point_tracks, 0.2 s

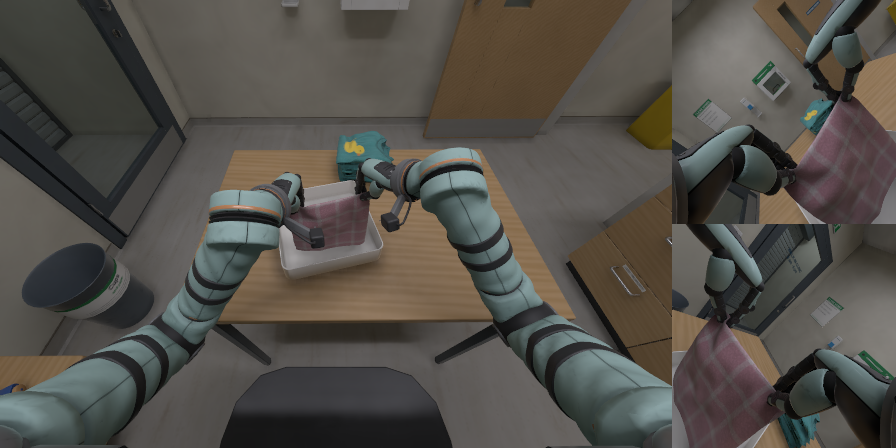R 54 -62 503, -19 37 91, -51 -83 23, 0, tips 16 33 104, 18 46 107, 5 44 104. L -73 -36 483, 6 32 95, -7 95 -32, 0, tips 10 -35 103, 18 -44 106, 2 -47 104. Base. Head 0 48. Camera 1401, 0 -60 -80
0: (384.3, 155.0, 0.394)
1: (364.7, 196.2, 0.500)
2: (359.3, 188.2, 0.505)
3: (0.016, 0.033, 0.104)
4: (0.018, 0.046, 0.107)
5: (0.005, 0.044, 0.104)
10: (280.2, 172.7, 0.370)
11: (296.3, 209.3, 0.480)
12: (297.5, 199.7, 0.487)
13: (0.010, -0.035, 0.103)
14: (0.018, -0.044, 0.106)
15: (0.002, -0.047, 0.104)
base: (0.000, 0.000, 0.000)
head: (0.001, 0.836)

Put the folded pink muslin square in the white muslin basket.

0: (384.0, 161.0, 0.395)
1: (364.7, 201.2, 0.502)
2: (359.3, 193.2, 0.506)
3: (0.018, 0.066, 0.084)
4: (0.015, 0.018, 0.091)
5: (0.004, 0.036, 0.099)
10: (280.5, 178.8, 0.372)
11: (296.4, 214.5, 0.482)
12: (297.6, 204.9, 0.488)
13: (0.018, -0.067, 0.084)
14: (0.015, -0.019, 0.092)
15: (0.004, -0.038, 0.099)
